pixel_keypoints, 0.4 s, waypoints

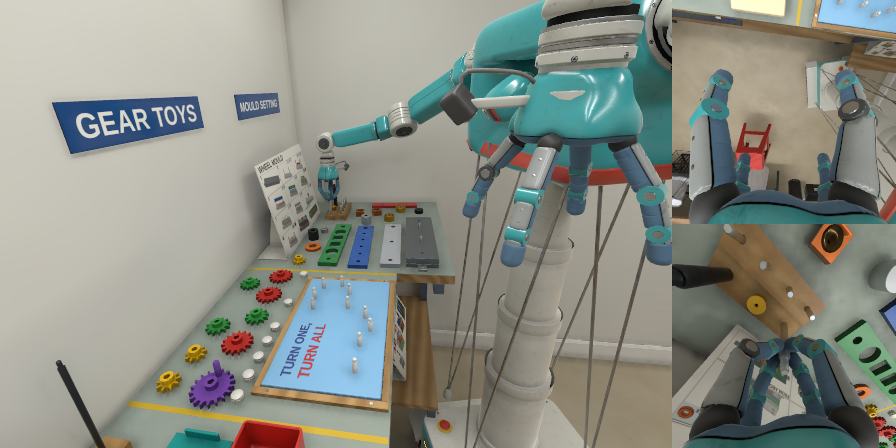R -25 -109 1299, 6 93 37, -20 38 -90, 8, tips 0 -10 123, 10 0 123, 0 12 123, -11 0 123. L 190 1 290, 6 93 37, -65 -25 72, 126, tips 0 73 123, 73 0 123, 0 -73 123, -73 0 123. Base. Camera 477, -7 -92 -37

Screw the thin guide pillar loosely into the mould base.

R491410497494454493492456501t500526481i467500472m500464469r535500469 L740281499 B500500500
